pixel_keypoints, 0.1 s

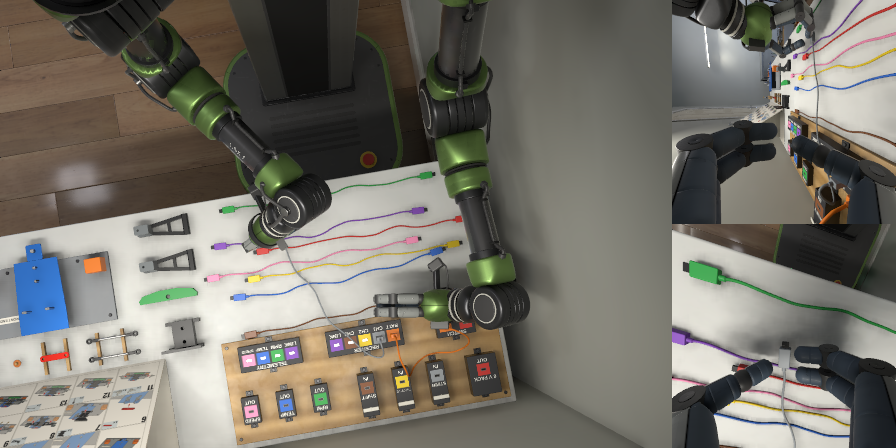R -116 15 1387, 0 8 100, 86 -51 4, 21, tips 0 -20 130, 12 18 131, -12 18 131. L 71 149 1279, -97 3 25, 25 12 96, 14, tips 0 16 129, 12 -15 130, -12 -15 130. Base. Camera 1401, 0 -8 -100

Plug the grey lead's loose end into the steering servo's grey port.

R436504513434517512448504512t500500500i500500500m500500500 L603620500539620502536620498t500500500i500500500m500500500 B500500500
